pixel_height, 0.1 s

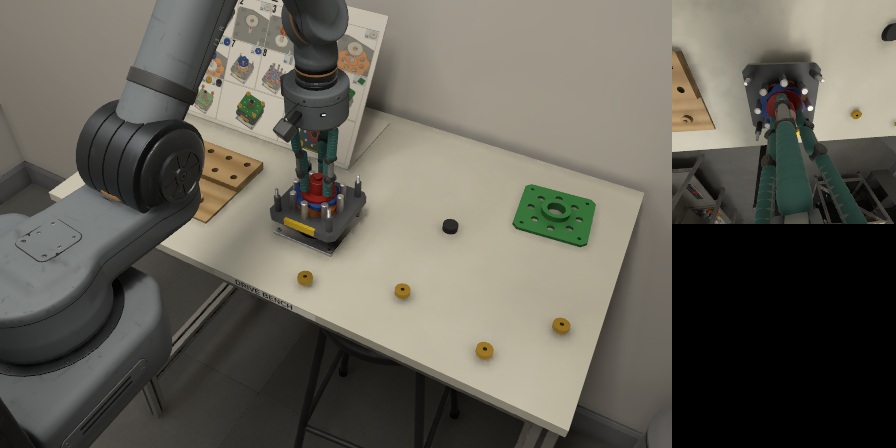R -29 679 821, 0 100 0, 98 0 21, 31. Base. Camera 781, 0 69 73, 100 0 0

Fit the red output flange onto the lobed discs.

R317181100500500500510
